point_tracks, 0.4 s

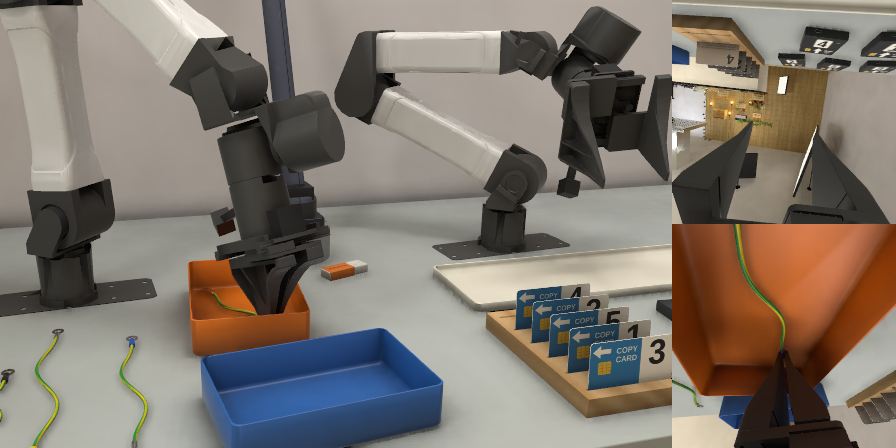R -71 102 775, 23 97 3, 80 -21 57, 4. L 346 -57 859, 13 56 -82, 99 -11 9, 75. Camera 336, 1 -96 -28
0: (241.1, 209.1, 0.772)
1: (258.0, 322.7, 0.768)
2: (277.5, 316.3, 0.782)
10: (587.9, 127.9, 0.958)
11: (668.8, 170.2, 0.864)
12: (591.5, 178.3, 0.855)

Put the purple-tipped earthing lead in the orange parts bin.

0: (241.4, 208.9, 0.771)
1: (252.4, 324.5, 0.763)
2: (283.9, 314.1, 0.786)
